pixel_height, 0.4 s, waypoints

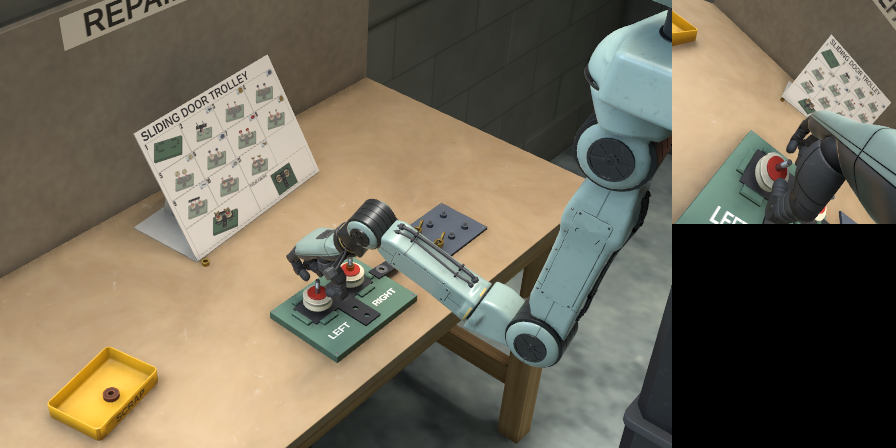R -18 1321 1482, 4 100 8, -73 -2 68, 28, tips 22 23 128, 22 90 130, 8 52 86, -13 48 79. Base. Camera 1390, 1 62 79, 100 -1 0

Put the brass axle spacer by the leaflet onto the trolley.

R318273104500500500501t500499500i500500500m500500504r500500501
